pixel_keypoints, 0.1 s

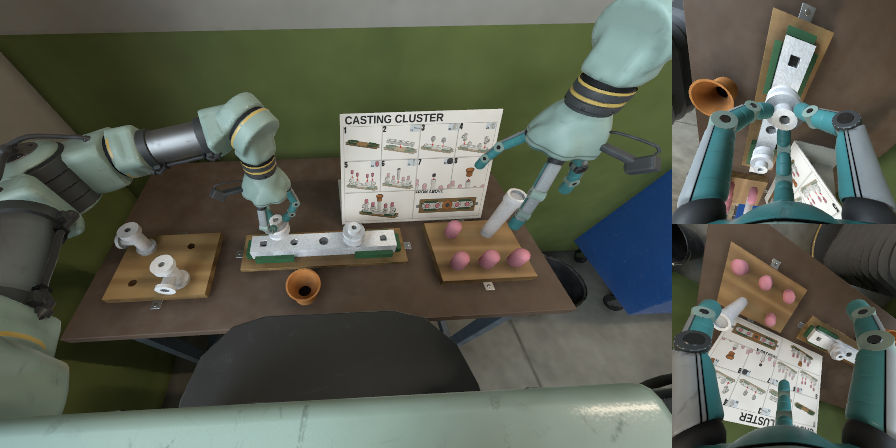R 321 -61 443, 0 60 80, -100 4 -3, 142, tips 0 -82 147, 71 41 147, -71 41 147. L -138 -10 588, 0 60 80, -78 -50 38, 26, tips 0 21 146, 19 -11 146, -18 -10 146. Base. Head -3 53. Camera 610, 0 -60 -80

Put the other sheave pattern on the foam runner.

R733353500727444501637448501 L444442523449491514457501524t500497499i496503498m504503498 B500500500 E500500
